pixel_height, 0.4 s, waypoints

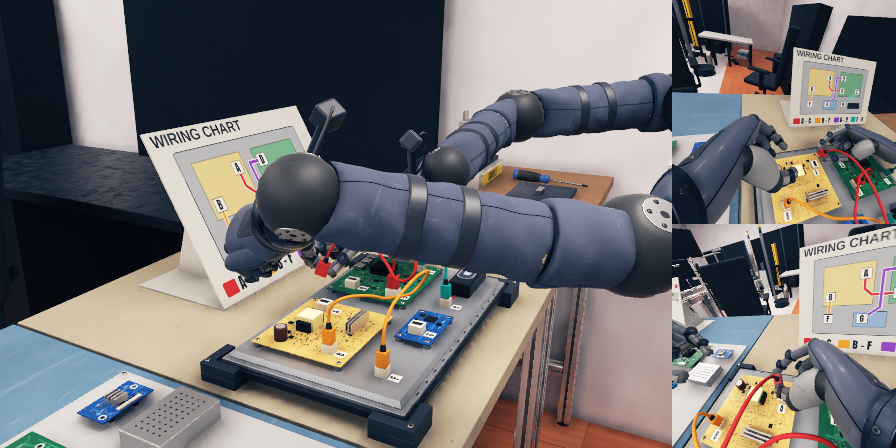R -14 319 798, -40 67 -62, -85 -3 52, 0, tips 13 37 123, 28 58 125, 6 45 62, -10 43 56, -22 42 50. L -53 258 680, 34 68 65, 89 0 -46, 17, tips 15 -24 125, 15 -70 126, 7 -43 74, -10 -40 66, -21 -39 59. Camera 425, 0 31 95, 100 0 0

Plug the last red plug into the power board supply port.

R325281084498500502499t506509497i489492496m500500501r500500500l500500500 L291254167t500500500i500500500m500500500r500499500l500500500
